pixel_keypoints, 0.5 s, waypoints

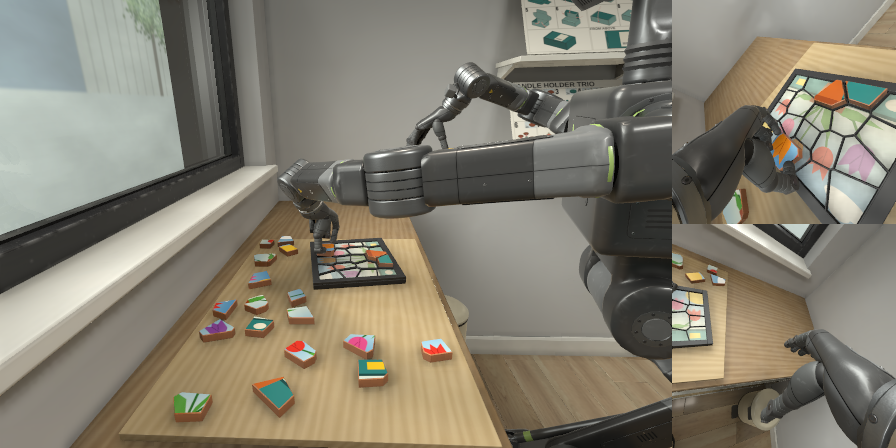R 267 -202 1057, 3 95 30, -81 -16 57, 96, tips 15 -12 123, 21 106 124, 4 106 125, -13 107 122, -28 104 102. L -21 64 911, 2 95 31, -36 30 -88, 29, tips 16 -17 107, 16 -76 108, 7 -45 63, -10 -42 56, -22 -41 51. Base. Camera 395, -3 -95 -31

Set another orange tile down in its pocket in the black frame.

R592331500 L490478504489550511493542496t500495498i501507498m500500500r500500501l500500500 B500500500
